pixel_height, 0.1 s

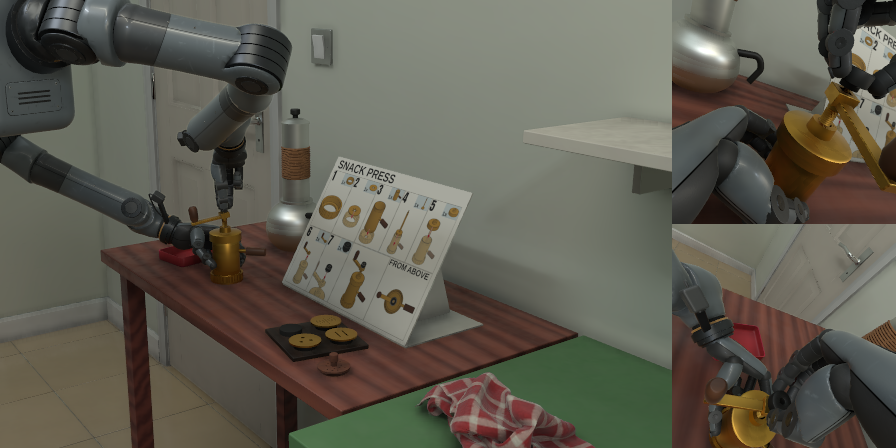R -236 447 1794, 0 100 -1, -9 1 100, 15, tips 16 29 123, 25 61 124, 6 60 124, -13 42 56. L -236 574 1796, 54 47 -69, -79 0 -62, 49, tips 17 -13 124, 26 -79 125, 6 -80 125, -14 -43 57. Base. Camera 616, 0 27 96, 100 0 0

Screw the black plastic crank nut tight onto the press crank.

R223203167501552499486t502518495i499491497m500492497r500500500 L225259042500500500485t504457487i498523495m500523494r500500500 B500500500
